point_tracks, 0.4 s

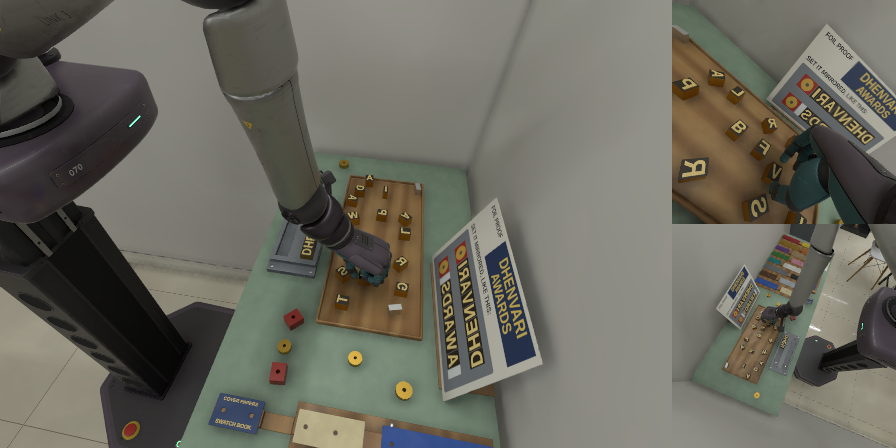R 61 100 688, -1 68 73, 100 7 -5, 17, tips 15 25 124, 15 70 126, 7 43 74, -10 40 66, -21 39 60. Base. Camera 610, 1 -68 -73
0: (370.6, 233.3, 0.600)
1: (356.2, 272.2, 0.689)
2: (374.7, 273.6, 0.687)
3: (0.015, 0.025, 0.124)
4: (0.015, 0.070, 0.126)
5: (0.007, 0.043, 0.074)
6: (-0.010, 0.040, 0.066)
7: (-0.021, 0.039, 0.060)
base: (0.000, 0.000, 0.000)

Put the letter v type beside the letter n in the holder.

0: (370.0, 237.2, 0.607)
1: (357.6, 275.4, 0.696)
2: (372.5, 276.5, 0.695)
3: (0.015, 0.028, 0.125)
4: (0.015, 0.061, 0.125)
5: (0.007, 0.044, 0.074)
